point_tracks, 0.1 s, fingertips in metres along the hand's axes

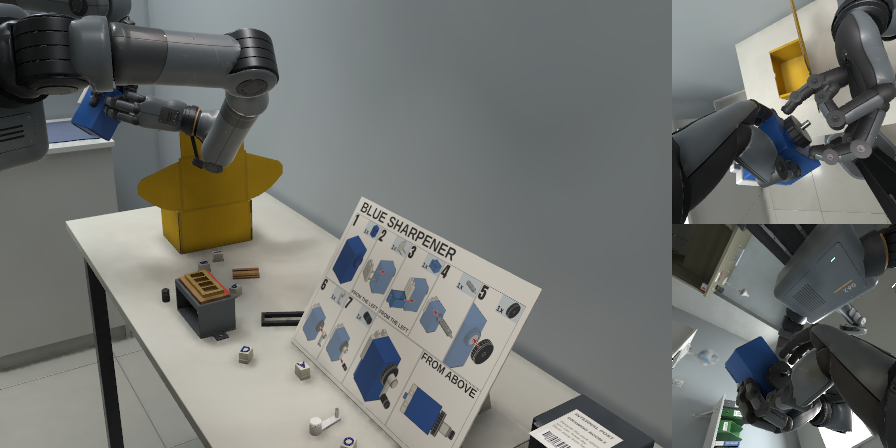R -456 -248 1387, -83 -33 46, -49 1 -87, 55, tips 16 11 124, 27 82 125, 6 83 125, -13 40 65. L -502 -253 1406, -42 89 -14, -39 -32 -86, 51, tips 17 -15 124, 27 -82 125, 6 -83 125, -16 -83 121. Base. Camera 661, 3 -93 -37
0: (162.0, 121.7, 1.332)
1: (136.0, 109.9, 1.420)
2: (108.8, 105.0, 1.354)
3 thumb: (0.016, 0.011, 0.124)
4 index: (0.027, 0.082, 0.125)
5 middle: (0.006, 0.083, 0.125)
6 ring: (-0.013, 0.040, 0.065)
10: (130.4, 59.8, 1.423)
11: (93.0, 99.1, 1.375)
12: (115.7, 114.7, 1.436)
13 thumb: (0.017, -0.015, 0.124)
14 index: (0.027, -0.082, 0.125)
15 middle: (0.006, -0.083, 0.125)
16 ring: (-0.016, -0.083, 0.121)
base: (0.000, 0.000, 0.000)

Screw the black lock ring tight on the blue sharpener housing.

0: (162.6, 121.4, 1.333)
1: (136.4, 102.4, 1.414)
2: (108.7, 113.0, 1.360)
3 thumb: (0.017, 0.011, 0.124)
4 index: (0.027, 0.081, 0.125)
5 middle: (0.006, 0.082, 0.125)
6 ring: (-0.013, 0.040, 0.066)
10: (130.3, 59.5, 1.422)
11: (95.3, 100.6, 1.381)
12: (113.4, 112.9, 1.429)
13 thumb: (0.024, -0.069, 0.100)
14 index: (0.025, -0.048, 0.116)
15 middle: (0.006, -0.063, 0.120)
16 ring: (-0.020, -0.075, 0.120)
